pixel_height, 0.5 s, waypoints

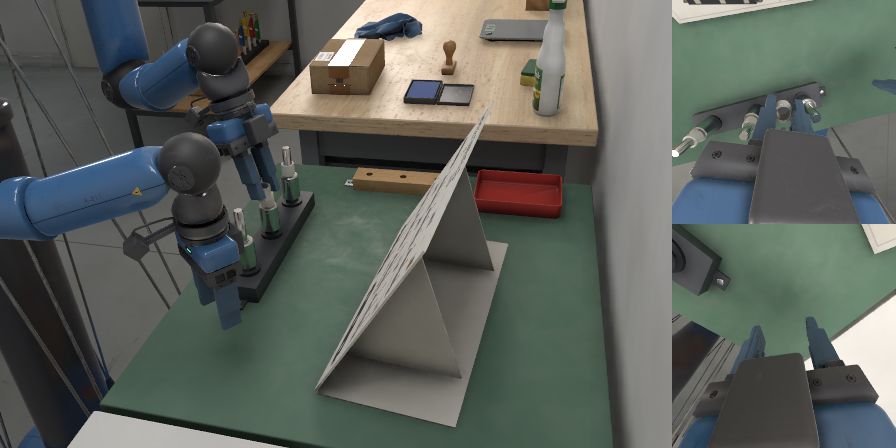R -201 578 708, 0 100 0, 57 0 -82, 56. L -148 504 905, 23 95 -19, -65 1 -76, 22. Base. Camera 669, -4 54 84, 100 7 0

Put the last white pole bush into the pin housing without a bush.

R219305091 L236196170500501501478 B500500500
